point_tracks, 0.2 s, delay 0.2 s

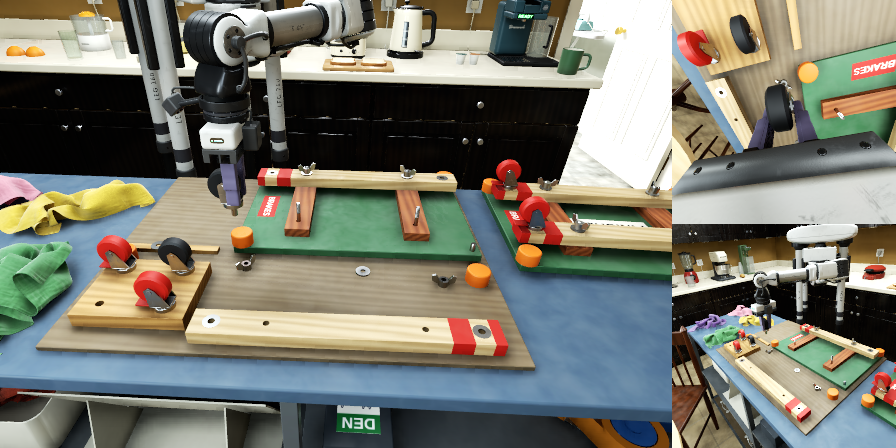R -159 -50 637, -2 85 53, 4 -52 85, 26. Base. Camera 1263, 2 -84 -54
0: (226.0, 117.2, 0.574)
1: (231.6, 198.5, 0.617)
2: (238.9, 185.1, 0.657)
base: (0.000, 0.000, 0.000)

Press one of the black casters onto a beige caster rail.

0: (289.0, 107.0, 0.619)
1: (291.2, 179.9, 0.674)
2: (292.7, 174.8, 0.691)
